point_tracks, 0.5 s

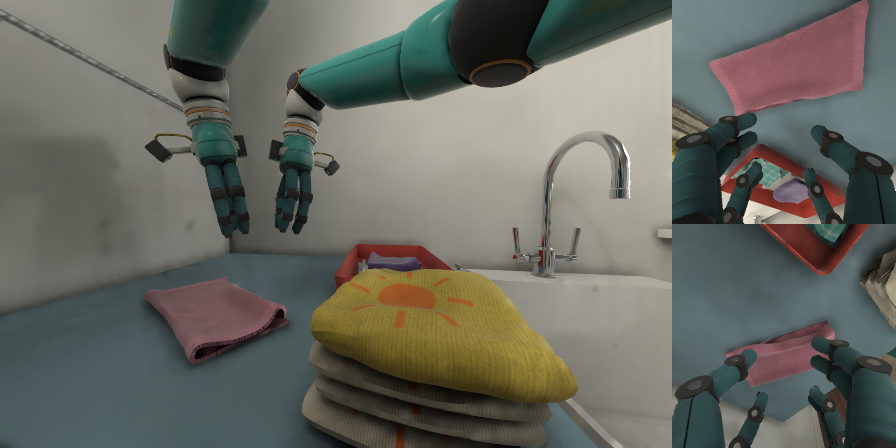R -91 -4 398, -17 99 -1, 45 7 -89, 59, tips 0 -39 146, 12 38 146, -12 38 147. L -164 -2 358, 16 97 16, -46 -7 89, 59, tips 0 39 145, 12 -38 146, -12 -37 146. Base. Head -3 3. Camera 156, 0 -100 -5
0: (295.6, 154.4, 0.399)
1: (278.8, 219.5, 0.434)
2: (290.2, 222.2, 0.363)
3: (0.000, -0.039, 0.146)
4: (0.012, 0.038, 0.146)
5: (-0.012, 0.038, 0.147)
10: (214.4, 144.8, 0.340)
11: (231.4, 220.6, 0.394)
12: (234.0, 223.8, 0.323)
13: (0.000, 0.039, 0.145)
14: (0.012, -0.038, 0.146)
15: (-0.012, -0.037, 0.146)
base: (0.000, 0.000, 0.000)
head: (-0.051, 0.050)

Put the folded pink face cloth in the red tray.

0: (295.5, 154.6, 0.400)
1: (278.6, 219.5, 0.434)
2: (290.0, 222.3, 0.363)
10: (214.4, 145.0, 0.340)
11: (231.3, 220.7, 0.394)
12: (233.8, 224.0, 0.323)
15: (-0.012, -0.038, 0.146)
base: (0.021, -0.067, 0.218)
head: (-0.049, 0.051)
